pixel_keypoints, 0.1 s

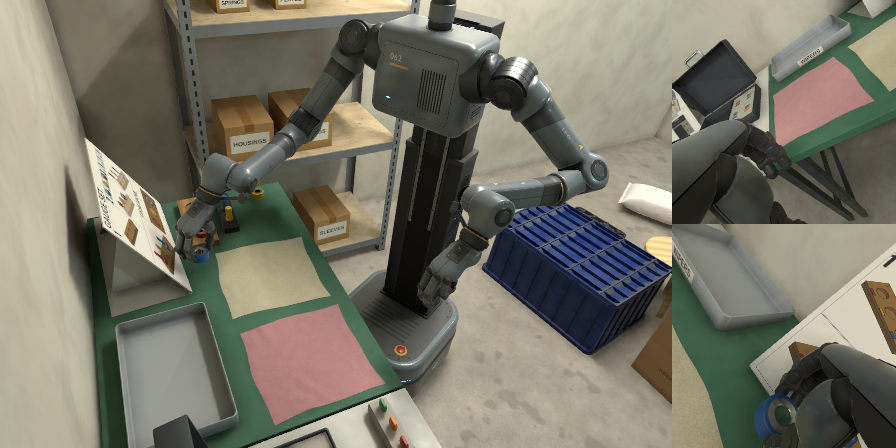R -356 70 1267, -4 79 61, -65 44 -62, 38, tips 17 21 123, 26 75 125, 6 75 124, -13 41 57. L 230 154 1098, -5 79 61, 78 -35 52, 56, tips 17 -11 124, 27 -82 125, 6 -83 125, -13 -40 67. Base. Camera 915, 5 -79 -62

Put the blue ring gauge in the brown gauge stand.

R356464529368513523355524532t503520495i499490498m500490497r500501499 L610539500612588502587610499t500500500i500500500m500500500r500500500 B500500500
